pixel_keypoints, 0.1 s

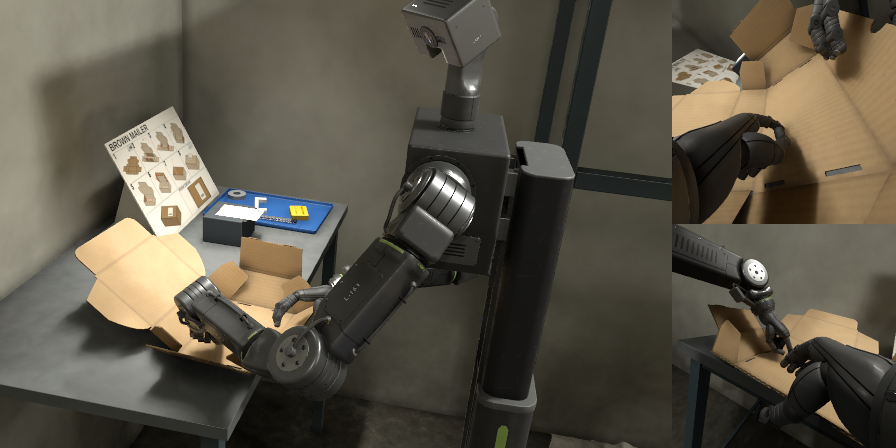R -88 216 1493, -45 89 -13, -88 -46 -9, 57, tips 13 4 105, 18 73 105, 4 74 105, -10 74 102, -23 74 92. L -249 258 1465, -6 91 41, 7 41 -91, 0, tips 27 -66 79, 23 -92 102, 4 -33 54, -8 -31 50, -18 -32 46. Base. Camera 1699, 7 -92 -39

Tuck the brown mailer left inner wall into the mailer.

R482578501469668501440644502t500505500i500495500m500495500r500495500l500496500 L375616502375699500376690500i497515504m500500500r500500501l500500500
